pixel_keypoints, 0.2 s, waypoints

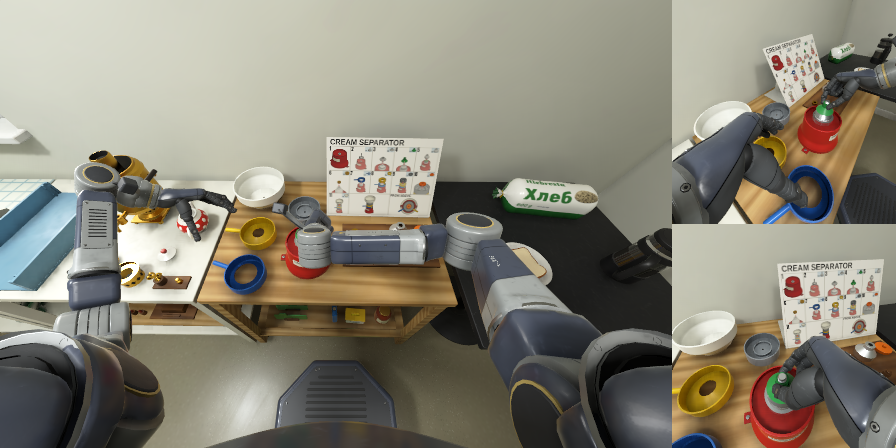R -97 14 667, -50 27 82, 51 -68 53, 6, tips 16 32 124, 15 62 125, 7 45 63, -10 43 56, -22 42 51. L -330 -4 613, 48 75 46, -55 66 -51, 96, tips 15 12 123, 21 -106 124, 4 -106 125, -13 -107 122, -28 -104 102. Base. Head 0 52. Camera 712, 0 -61 -79

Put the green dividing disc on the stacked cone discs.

R485491511465511513468505506t501511497i501490497m500500500r500500500l500500500 L345442500t500500500i500500500m500500500 B500500500 E501500
